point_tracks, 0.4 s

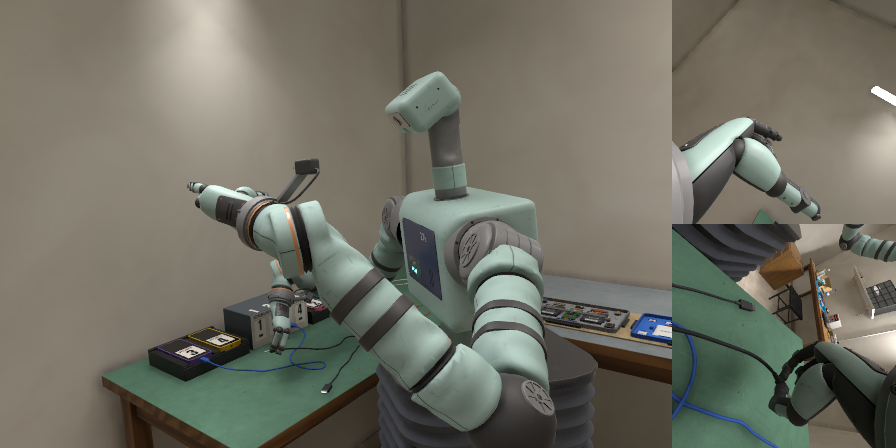R -145 305 1224, -28 95 10, 18 16 -97, 0, tips 15 30 90, 17 47 91, 6 38 53. L -152 -45 722, -11 -21 97, 98 13 14, 61, tips 13 11 103, 13 -89 104, 5 -37 63. Base. Camera 566, -5 -98 -17
0: (287.6, 304.0, 1.211)
1: (273.5, 349.7, 1.233)
2: (274.0, 353.1, 1.214)
3: (0.015, 0.030, 0.090)
4: (0.017, 0.047, 0.091)
5: (0.006, 0.038, 0.053)
10: (217.5, 206.1, 0.606)
11: (255.5, 194.9, 0.728)
12: (197.2, 186.7, 0.716)
13: (0.013, 0.011, 0.103)
14: (0.013, -0.089, 0.104)
15: (0.005, -0.037, 0.063)
base: (0.000, 0.000, 0.000)

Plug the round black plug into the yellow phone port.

0: (272.3, 303.9, 1.219)
1: (261.5, 346.1, 1.259)
2: (258.2, 349.5, 1.240)
3: (0.017, 0.044, 0.082)
4: (0.019, 0.033, 0.082)
10: (217.4, 206.5, 0.605)
11: (255.4, 195.1, 0.728)
12: (197.2, 186.9, 0.716)
13: (0.013, 0.010, 0.103)
14: (0.014, -0.089, 0.104)
15: (0.005, -0.036, 0.063)
